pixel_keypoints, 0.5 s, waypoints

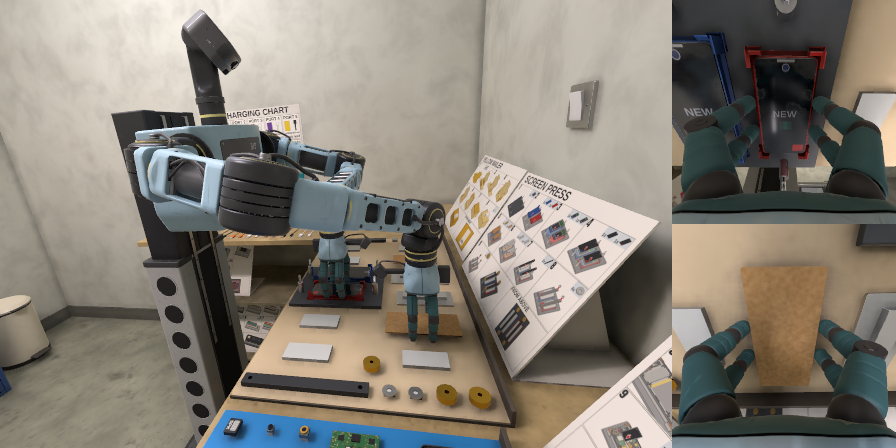R 175 199 627, 9 95 29, 20 -31 93, 69, tips 19 -42 131, 19 43 131, -19 43 131, -19 -43 131. L 3 153 768, 9 95 29, -19 30 -93, 58, tips 19 37 131, 19 -37 131, -19 -37 131, -19 37 131. Base. Camera 410, -9 -95 -29

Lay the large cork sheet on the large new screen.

R583551491585647505583617478t500508499i500488500m500488500r500511500 L497513511498591517504565522t500503500i500498500m500498500r500503500
